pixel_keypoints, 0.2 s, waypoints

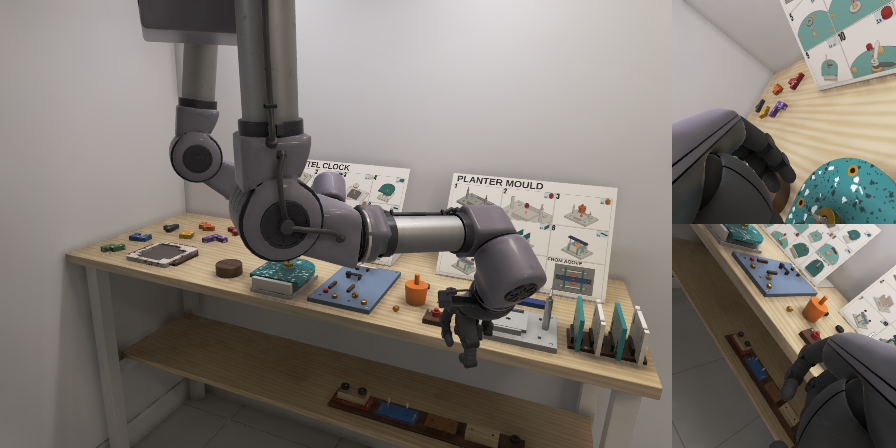R 201 216 787, -4 95 30, -6 -30 95, 20, tips 15 22 108, 23 71 110, 5 43 74, -11 40 66, -27 38 59. L -122 54 1235, -32 90 31, 53 44 -72, 35, tips 15 -22 125, 23 -71 126, 5 -72 125, -11 -40 66, -27 -38 59. Base. Camera 511, 2 -96 -28

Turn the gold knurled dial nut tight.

R629594499624702502617685496t500500500i500500500m500500500r500500500l500500500 L464465502458535504448524497t500500500i500500500m500500500r500500499l500500499 B500500500
